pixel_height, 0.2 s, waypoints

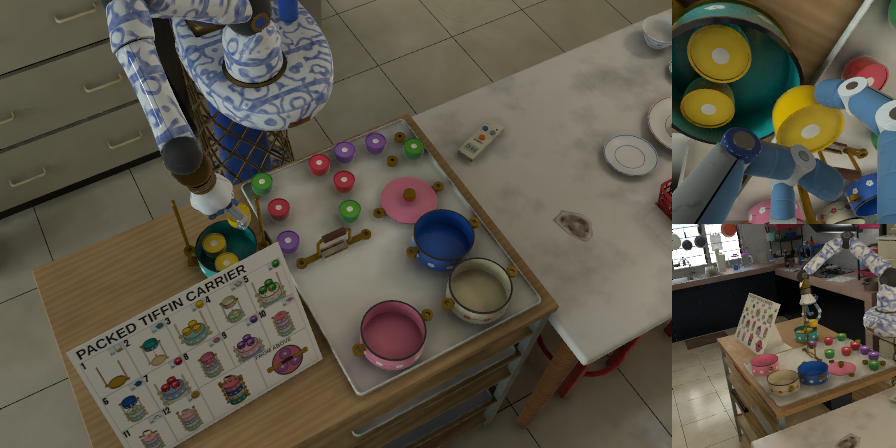R -241 1296 868, 21 97 10, 88 -23 42, 48, tips 0 29 102, 30 15 147, -30 16 147. Base. Camera 1419, -1 84 55, 100 1 0

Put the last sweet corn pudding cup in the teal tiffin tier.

R225231108500484501485i482498495m518498495 B500500500
